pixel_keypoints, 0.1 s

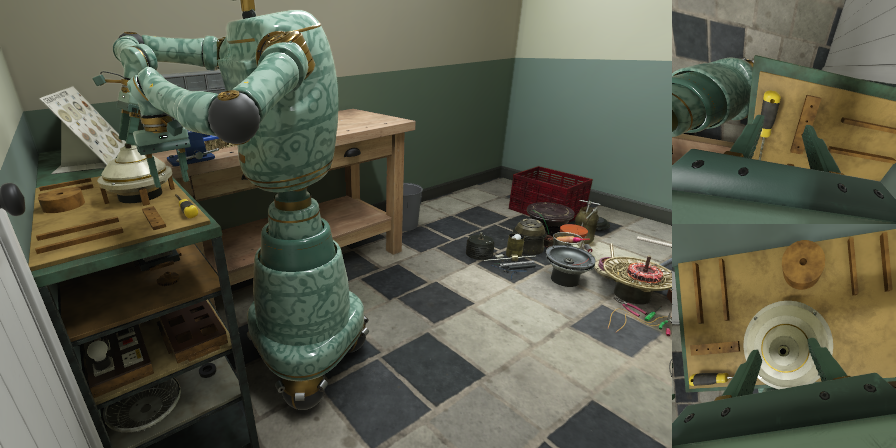R -580 -239 1143, -25 95 18, -64 -30 71, 65. L -398 -109 996, 5 91 42, -85 26 -46, 54. Base. Camera 1237, -5 -91 -42

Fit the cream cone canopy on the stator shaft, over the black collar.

R299295510294363508287356509 L317357466313438467346428468
